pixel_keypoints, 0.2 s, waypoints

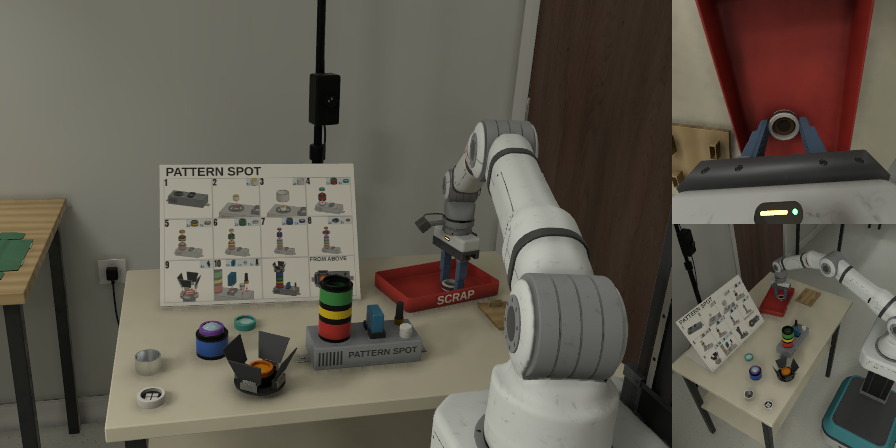R 259 128 1559, -4 94 35, -44 -33 84, 43. Base. Camera 666, 4 -94 -34

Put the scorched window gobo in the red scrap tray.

R619509500624595495604573505
